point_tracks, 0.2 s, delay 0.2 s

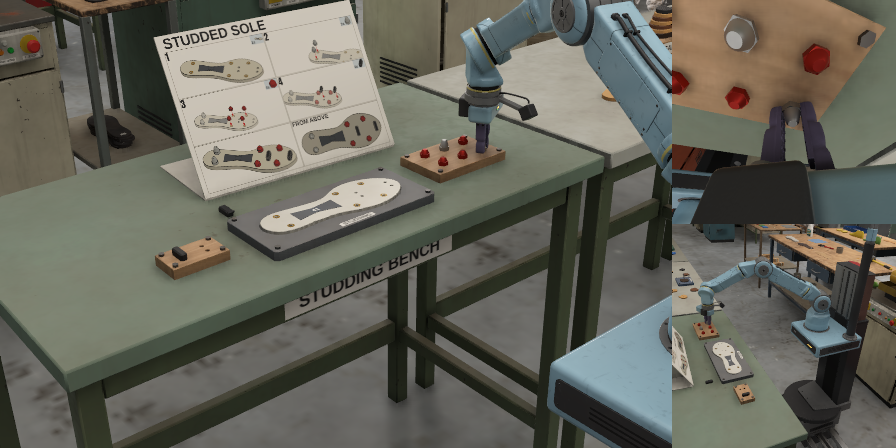R 275 -149 1816, 2 89 45, 38 -43 82, 16. Base. Camera 1608, -3 -89 -45
0: (483.1, 84.0, 1.761)
1: (477.8, 147.9, 1.801)
2: (482.6, 141.1, 1.830)
base: (0.000, 0.000, 0.000)

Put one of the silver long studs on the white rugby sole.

0: (483.2, 80.9, 1.758)
1: (479.0, 143.4, 1.805)
2: (481.6, 139.6, 1.821)
